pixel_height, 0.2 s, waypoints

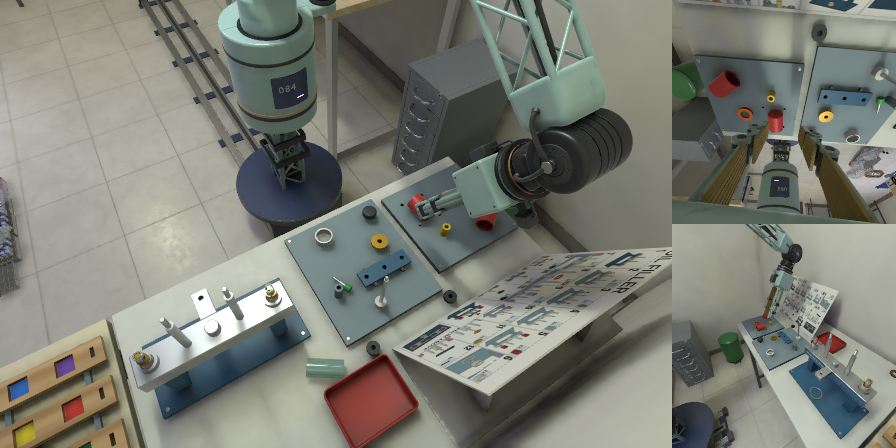R 215 643 480, -25 88 42, -89 -3 -46, 59. Base. Camera 764, 0 83 56, 100 0 0

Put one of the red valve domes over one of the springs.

R442202102502492498500
